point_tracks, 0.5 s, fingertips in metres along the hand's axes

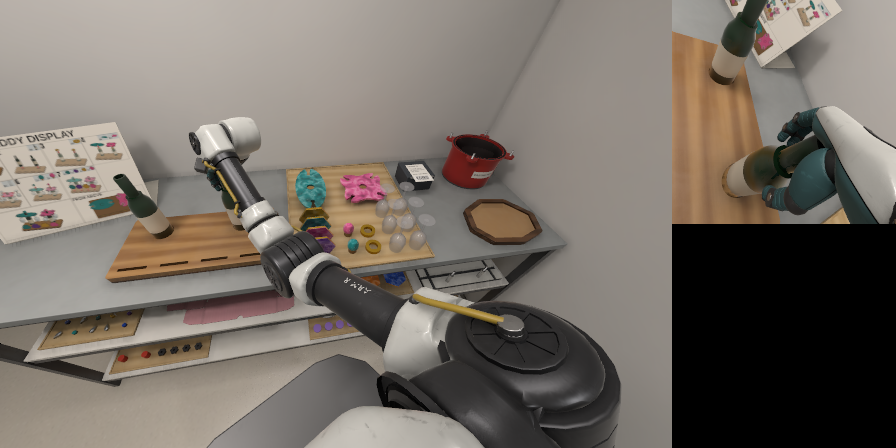R -317 -100 684, -4 65 76, -86 -40 30, 56, tips 15 11 124, 24 83 125, 6 83 126, -10 39 65, -21 39 58. Base. Head -35 45. Camera 622, 3 -67 -74
0: (213.3, 153.4, 0.593)
1: (237.2, 193.9, 0.672)
2: (218.5, 184.6, 0.695)
3 thumb: (0.015, 0.011, 0.124)
4 index: (0.024, 0.083, 0.125)
5 middle: (0.006, 0.083, 0.126)
6 ring: (-0.010, 0.039, 0.065)
7 little: (-0.021, 0.039, 0.058)
base: (0.000, 0.000, 0.000)
head: (-0.608, 0.784)

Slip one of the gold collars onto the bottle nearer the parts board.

0: (208.5, 141.0, 0.568)
1: (235.3, 185.2, 0.646)
2: (213.5, 174.6, 0.672)
3 thumb: (0.015, 0.006, 0.124)
4 index: (0.024, 0.088, 0.125)
5 middle: (0.006, 0.088, 0.126)
6 ring: (-0.010, 0.040, 0.065)
7 little: (-0.021, 0.039, 0.059)
